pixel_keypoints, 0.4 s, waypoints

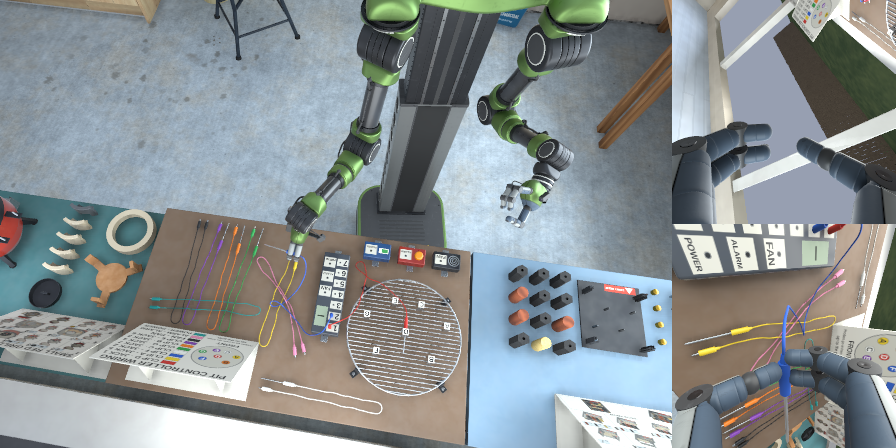R -142 107 1456, -23 75 62, -15 60 -79, 3, tips 0 -11 126, 12 9 130, -12 11 130. L 463 -26 1164, -80 49 -36, 30 83 46, 23, tips 0 21 129, 12 -20 131, -12 -20 131. Base. Camera 2389, 0 -41 -91

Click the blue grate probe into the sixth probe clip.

R465506491460544488459548493t500508496i500493496m500491495 L695454500669492499667476502t500500500i500499500m500500500 B500500500
